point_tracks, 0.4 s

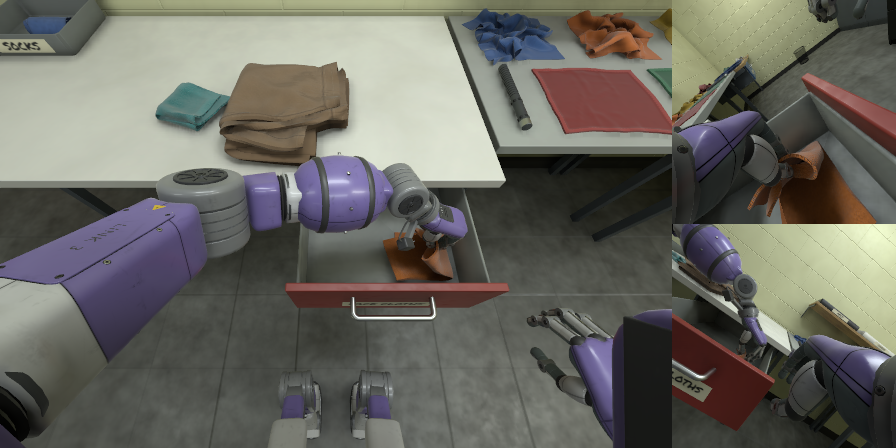R 312 176 398, 0 0 100, 0 -100 0, 32, tips 15 24 124, 21 70 125, 4 70 125, -12 70 121. L 226 46 586, 7 47 88, -100 3 6, 2, tips 14 -38 124, 21 -53 126, 4 -56 125, -13 -49 122. Base. Head 0 62. Camera 1252, 0 -47 -88
0: (626.0, 388.0, 0.278)
1: (538.5, 354.8, 0.399)
2: (538.7, 321.1, 0.398)
3: (0.015, 0.024, 0.124)
4: (0.021, 0.070, 0.125)
5: (0.004, 0.070, 0.125)
6: (-0.012, 0.070, 0.121)
10: (452.6, 217.5, 0.480)
11: (430.2, 243.6, 0.587)
12: (440.2, 243.3, 0.585)
13: (0.014, -0.038, 0.124)
14: (0.021, -0.053, 0.126)
15: (0.004, -0.056, 0.125)
16: (-0.013, -0.049, 0.122)
base: (0.000, 0.000, 0.000)
head: (0.002, 1.083)

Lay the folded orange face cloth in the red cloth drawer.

0: (625.7, 387.7, 0.279)
1: (538.3, 354.6, 0.399)
2: (538.6, 320.9, 0.398)
3: (0.015, 0.023, 0.124)
4: (0.021, 0.071, 0.125)
6: (-0.012, 0.071, 0.121)
10: (428.1, 224.9, 0.501)
11: (415.8, 248.6, 0.607)
12: (424.6, 248.0, 0.604)
13: (0.020, -0.077, 0.102)
14: (0.019, -0.027, 0.113)
15: (0.005, -0.046, 0.119)
16: (-0.012, -0.048, 0.122)
